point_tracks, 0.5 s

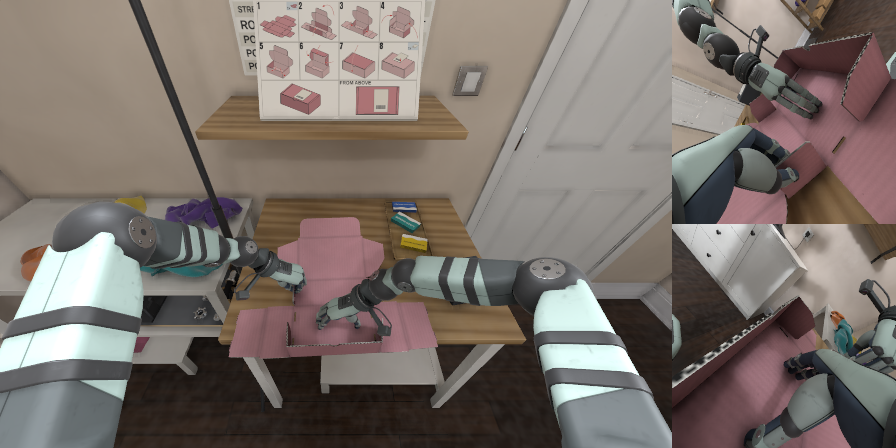R 7 272 687, -3 74 68, -100 -3 -1, 81, tips 13 -9 102, 18 90 104, 5 90 105, -11 90 103. L -117 182 713, 0 63 77, -100 2 -2, 0, tips 10 -33 104, 17 -44 105, 4 -44 105, -11 -43 103. Base. Head 0 42. Camera 1455, 0 -74 -67
0: (339.7, 300.5, 0.606)
1: (356.5, 324.8, 0.687)
2: (319.0, 323.9, 0.686)
3: (0.013, -0.009, 0.102)
4: (0.018, 0.090, 0.104)
5: (0.005, 0.090, 0.105)
6: (-0.011, 0.090, 0.103)
10: (287.0, 266.7, 0.620)
11: (289.5, 288.4, 0.713)
12: (296.7, 288.3, 0.713)
13: (0.010, -0.033, 0.104)
14: (0.017, -0.044, 0.105)
15: (0.004, -0.044, 0.105)
16: (-0.011, -0.043, 0.103)
base: (0.000, 0.000, 0.000)
head: (0.002, 0.732)

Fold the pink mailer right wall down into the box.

0: (339.6, 302.9, 0.613)
1: (355.6, 326.9, 0.693)
2: (321.8, 326.2, 0.694)
3: (0.012, -0.006, 0.103)
4: (0.018, 0.090, 0.105)
5: (0.000, 0.088, 0.106)
6: (-0.011, 0.090, 0.102)
10: (284.4, 297.8, 0.577)
11: (287.9, 308.3, 0.681)
12: (295.6, 308.1, 0.682)
13: (0.016, -0.047, 0.100)
14: (0.017, -0.040, 0.103)
15: (0.004, -0.040, 0.103)
16: (-0.010, -0.040, 0.101)
